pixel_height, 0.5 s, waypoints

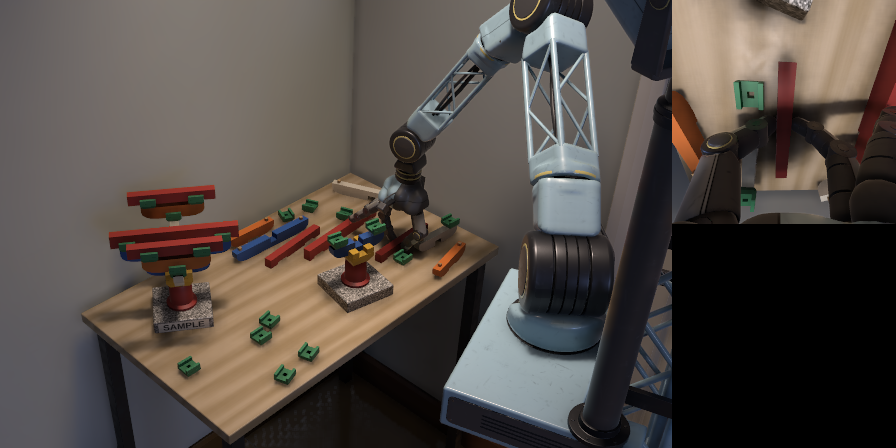R 171 1198 1719, -5 100 5, -74 -7 67, 17, tips 0 -21 176, 30 123 159, 0 19 178, -30 125 157. Camera 1226, 1 56 83, 100 -1 0

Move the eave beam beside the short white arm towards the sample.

R399228055500500500483t500520491i500491507m500467484r500492507
